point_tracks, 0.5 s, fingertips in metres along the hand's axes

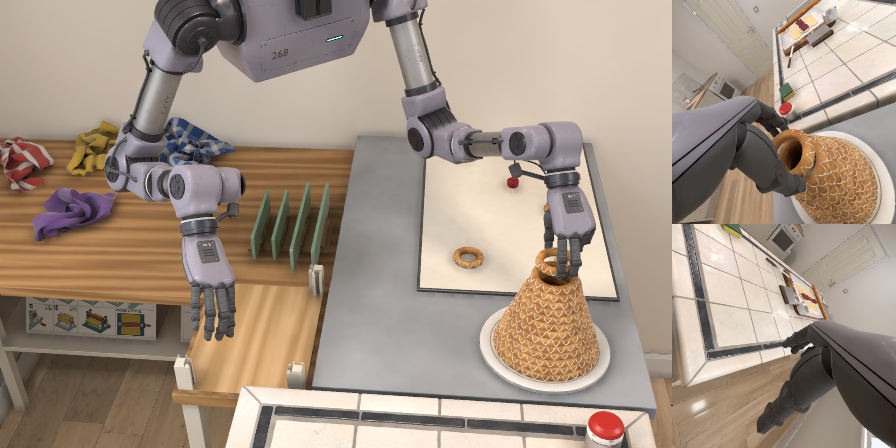R -220 154 1500, -22 87 44, 53 49 -70, 96, tips 15 -12 123, 26 105 124, 5 106 125, -16 106 122, -40 102 103. L 417 66 1625, 3 81 58, -15 -57 81, 69, tips 15 -3 124, 24 -86 125, 5 -88 125, -12 -43 56, -28 -40 51. Base. Camera 1253, -3 -81 -59
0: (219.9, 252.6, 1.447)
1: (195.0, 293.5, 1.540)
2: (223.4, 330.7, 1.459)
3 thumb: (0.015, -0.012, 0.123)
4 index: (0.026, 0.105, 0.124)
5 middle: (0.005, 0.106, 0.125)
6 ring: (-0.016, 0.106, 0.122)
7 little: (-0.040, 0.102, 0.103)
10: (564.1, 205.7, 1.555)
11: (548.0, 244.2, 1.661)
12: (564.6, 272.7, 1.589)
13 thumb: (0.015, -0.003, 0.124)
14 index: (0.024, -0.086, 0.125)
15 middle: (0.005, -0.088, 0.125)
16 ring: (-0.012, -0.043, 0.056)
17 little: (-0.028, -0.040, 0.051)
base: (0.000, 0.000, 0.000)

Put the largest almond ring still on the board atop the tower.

10: (563.6, 210.8, 1.559)
11: (548.8, 250.8, 1.659)
12: (562.7, 274.8, 1.599)
13 thumb: (0.016, -0.016, 0.124)
14 index: (0.023, -0.078, 0.125)
15 middle: (0.005, -0.082, 0.125)
17 little: (-0.027, -0.040, 0.051)
